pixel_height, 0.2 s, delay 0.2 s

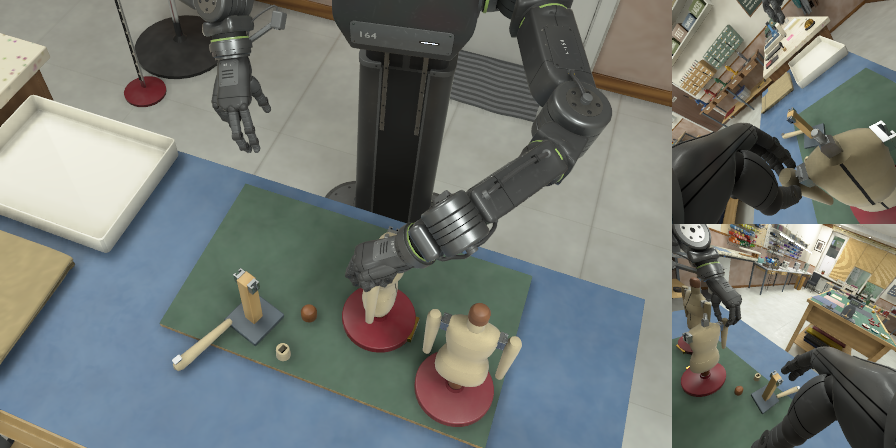R -126 804 773, 30 95 -7, -21 0 -98, 77, tips 13 -5 105, 20 84 106, 6 84 105, -8 33 55, -18 33 50. L 54 902 544, -3 100 -3, 99 3 -11, 16, tips 12 -23 104, 20 -51 105, 5 -51 105, -8 -36 47, -18 -35 43. Base. Camera 1149, 0 81 58, 100 0 0

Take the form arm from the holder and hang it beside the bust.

R258125345500500500499t500500500i500500500m500500500r500500500l500500500 L371281240499500501485t501490497i499505498m500505498r500500500l501501500 B500500500
